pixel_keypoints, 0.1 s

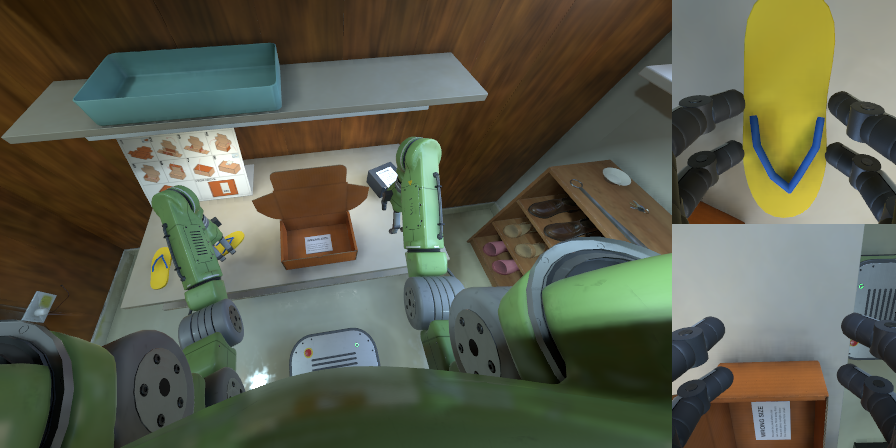R 183 -20 714, 0 51 86, 15 85 -51, 70, tips 18 -43 146, 18 43 146, -18 44 147, -18 -43 146. L -388 79 760, -1 51 86, -72 -61 35, 49, tips 19 34 146, 18 -31 146, -18 -34 146, -18 36 146. Base. Camera 785, 0 -51 -86

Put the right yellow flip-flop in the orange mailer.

R566454500552470504560509497t500500500i500501500m500500500r500500500 L387502482400520484406538484t500496499i500506499m500506499r500493499 B500500500
